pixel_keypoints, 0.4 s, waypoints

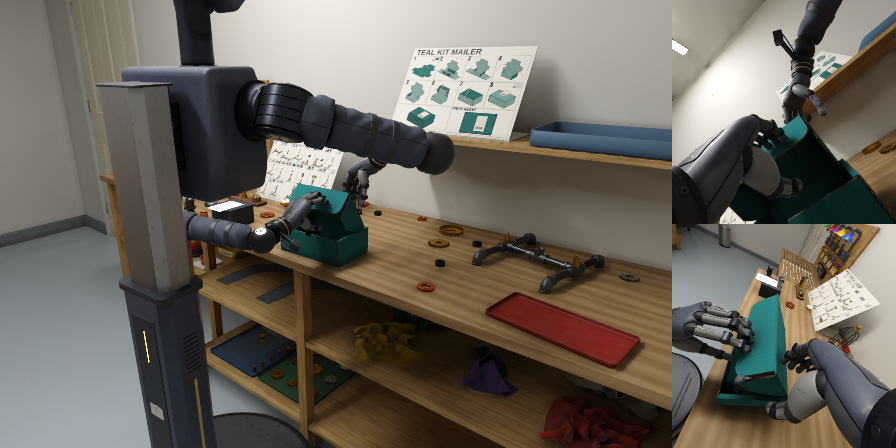R 57 -77 1456, -16 96 22, -54 -28 79, 62, tips 15 9 125, 21 86 126, 4 85 125, -13 86 121, -27 88 109. L -42 -27 1445, 61 12 78, -28 96 7, 61, tips 15 -8 125, 22 -83 125, 4 -86 125, -13 -86 122, -28 -89 109. Base. Camera 1381, -1 -94 -33

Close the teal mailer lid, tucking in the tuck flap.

R518418493520481498507472493t500500500i500499499m500499500r500500500l500501500 L458483497475523490486491503t500500500i499499500m500501500r500500500l500499500 B500500500
